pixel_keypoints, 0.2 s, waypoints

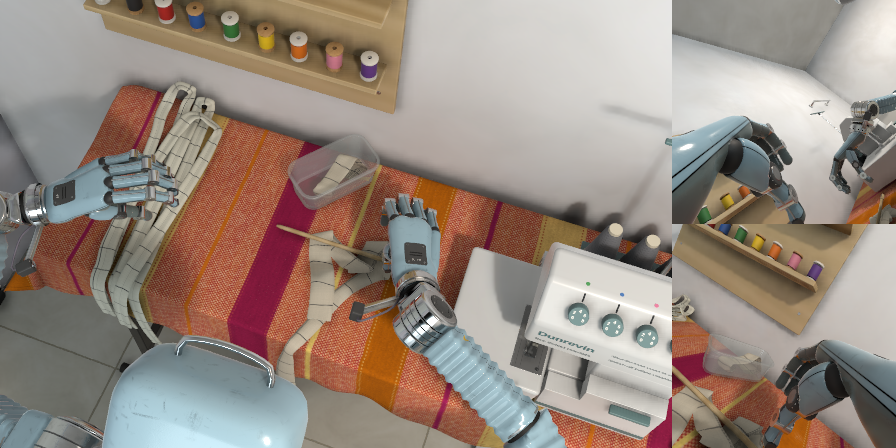R 89 32 1400, -16 27 95, 7 -96 28, 59, tips 16 51 128, 25 127 127, 7 127 127, -11 127 122, -27 130 106. L -278 -28 1299, 72 18 67, -68 36 64, 59, tips 16 -51 128, 25 -127 127, 7 -127 127, -11 -128 122, -27 -131 107. Camera 1330, 1 -49 -87

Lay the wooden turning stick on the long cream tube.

R579512483554565488554489482t500500500i500500500m500500500r500500500l500501500 L249447500308484499333458501t500500500i500500501m500500500r500500500l500500500
